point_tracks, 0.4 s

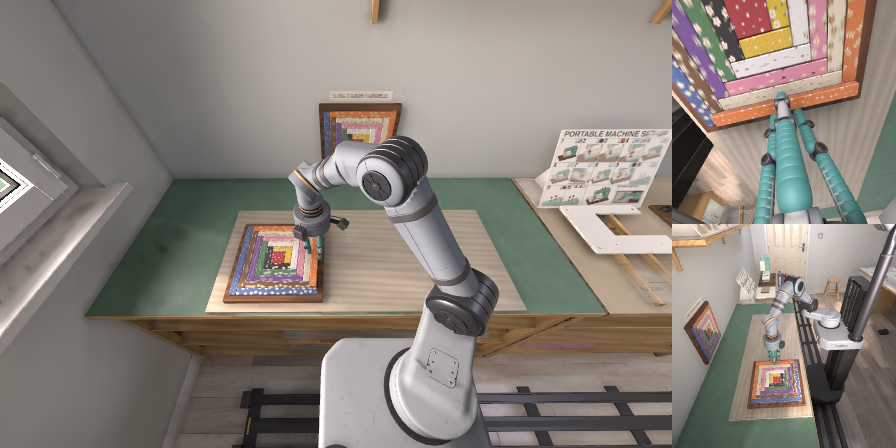R -65 87 788, 0 64 77, -50 -66 55, 32. Base. Head 0 50. Camera 1519, 0 -64 -77
0: (312.8, 226.6, 0.696)
1: (319.2, 255.1, 0.774)
2: (311.9, 243.7, 0.802)
base: (0.000, 0.000, 0.000)
head: (0.001, 0.881)

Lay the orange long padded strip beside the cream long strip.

0: (313.0, 227.8, 0.700)
1: (318.7, 255.2, 0.780)
2: (312.6, 245.4, 0.805)
